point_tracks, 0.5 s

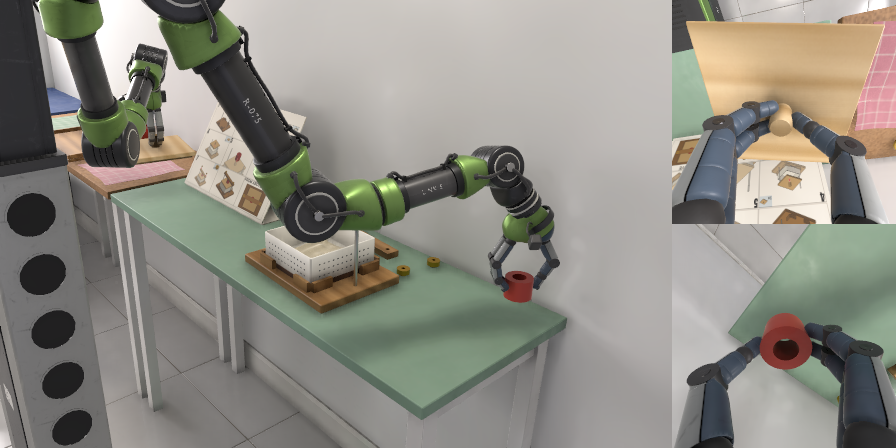R 345 107 1155, -1 92 39, -100 -2 3, 42, tips 0 -30 144, 12 30 146, -12 30 146. L -510 -239 1728, -1 92 39, -43 -36 83, 13, tips 0 15 144, 12 -14 145, -12 -16 146. Base. Camera 631, 1 -92 -39
0: (527.7, 221.3, 1.108)
1: (535.9, 280.7, 1.154)
2: (502.3, 279.8, 1.156)
3: (0.000, -0.030, 0.144)
4: (0.012, 0.030, 0.146)
5: (-0.012, 0.030, 0.146)
10: (149.0, 95.0, 1.681)
11: (152.3, 136.5, 1.742)
12: (154.4, 139.3, 1.714)
13: (0.000, 0.015, 0.144)
14: (0.012, -0.014, 0.145)
15: (-0.012, -0.016, 0.146)
base: (0.000, 0.000, 0.000)

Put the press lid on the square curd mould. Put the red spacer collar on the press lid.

0: (527.7, 221.2, 1.108)
1: (531.8, 280.5, 1.154)
2: (506.4, 279.9, 1.156)
3: (0.000, -0.008, 0.138)
4: (0.012, 0.011, 0.141)
5: (-0.012, 0.012, 0.141)
10: (166.8, 68.6, 1.585)
11: (170.9, 114.0, 1.639)
12: (170.1, 115.7, 1.621)
13: (0.000, -0.011, 0.129)
14: (0.012, 0.007, 0.135)
15: (-0.012, 0.008, 0.135)
